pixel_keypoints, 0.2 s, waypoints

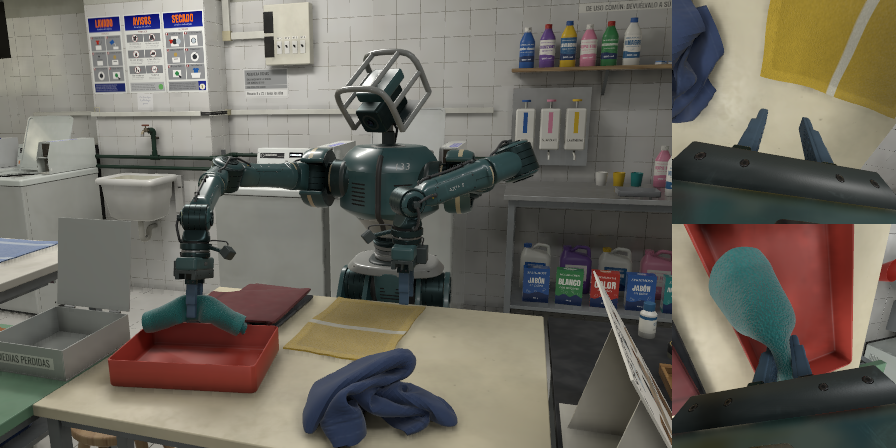R -315 195 1306, -2 100 -4, -15 -5 -99, 17. L 155 156 1297, 2 97 22, 29 -22 93, 45. Base. Camera 1397, -2 -98 -22

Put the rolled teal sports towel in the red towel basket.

R360548500360628497356630503 L561539504563610503558624503 B500500500
